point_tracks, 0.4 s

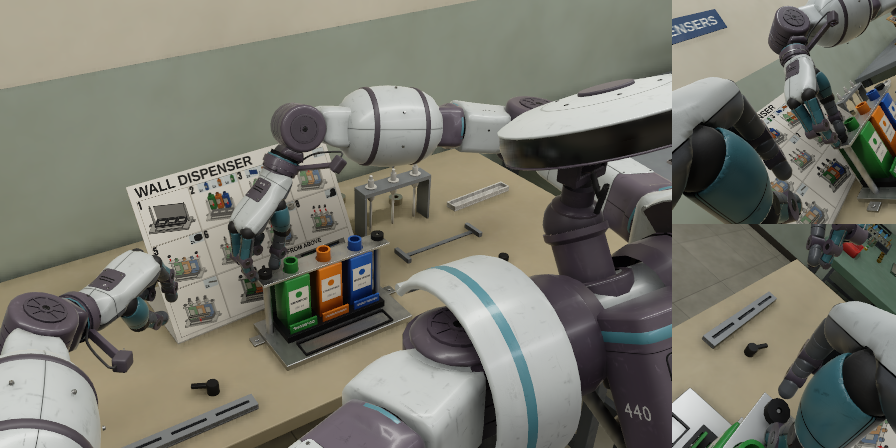R -127 75 1253, 3 85 52, -72 38 -59, 14, tips 21 34 153, 23 83 155, 8 54 93. L -259 122 1073, 20 40 89, -26 90 -35, 4, tips 21 -41 153, 24 -76 155, 8 -54 93. Base. Camera 1671, -2 -85 -52
0: (256.8, 206.4, 1.191)
1: (269.9, 261.7, 1.263)
2: (254.9, 269.7, 1.243)
3: (0.021, 0.034, 0.153)
4: (0.023, 0.083, 0.155)
5: (0.008, 0.054, 0.093)
10: (125.7, 277.5, 0.966)
11: (159.9, 311.8, 1.069)
12: (165.4, 296.6, 1.077)
13: (0.021, -0.041, 0.153)
14: (0.024, -0.076, 0.155)
15: (0.008, -0.054, 0.093)
base: (0.000, 0.000, 0.000)

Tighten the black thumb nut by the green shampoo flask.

0: (256.7, 206.6, 1.193)
1: (269.2, 262.7, 1.262)
2: (255.8, 269.0, 1.247)
3: (0.022, 0.037, 0.153)
4: (0.023, 0.079, 0.155)
5: (0.008, 0.054, 0.092)
10: (125.3, 277.7, 0.966)
11: (159.6, 312.0, 1.069)
12: (165.1, 296.7, 1.078)
14: (0.023, -0.076, 0.155)
